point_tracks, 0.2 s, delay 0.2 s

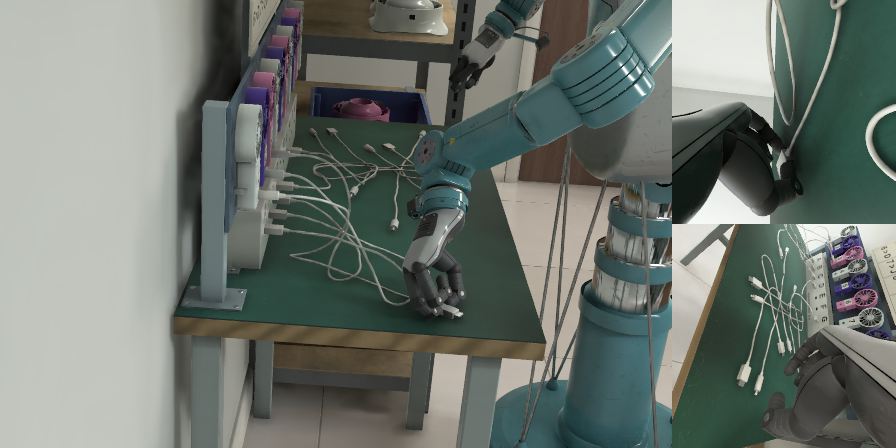R 254 -272 1985, -38 74 56, -57 29 -77, 15, tips 18 26 106, 17 68 108, 7 43 74. L 149 122 1293, 37 93 2, 63 -26 73, 4, tips 17 -33 106, 18 -61 107, 7 -44 71. Base. Camera 605, 6 -92 -39
0: (486.5, 40.6, 1.917)
1: (463.0, 88.4, 1.998)
2: (454.9, 91.4, 1.971)
3: (0.018, 0.026, 0.106)
4: (0.017, 0.068, 0.108)
5: (0.007, 0.043, 0.074)
10: (413.9, 230.7, 1.291)
11: (452.0, 311.2, 1.302)
12: (442.1, 317.3, 1.284)
13: (0.017, -0.033, 0.106)
14: (0.018, -0.061, 0.107)
15: (0.007, -0.044, 0.071)
base: (0.000, 0.000, 0.000)

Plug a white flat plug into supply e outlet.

0: (486.5, 40.5, 1.917)
1: (463.0, 88.3, 1.998)
2: (454.8, 91.4, 1.971)
3: (0.018, 0.025, 0.106)
10: (416.5, 207.4, 1.288)
11: (452.3, 290.1, 1.294)
12: (443.2, 294.5, 1.280)
13: (0.020, -0.047, 0.099)
14: (0.021, -0.046, 0.100)
15: (0.007, -0.044, 0.066)
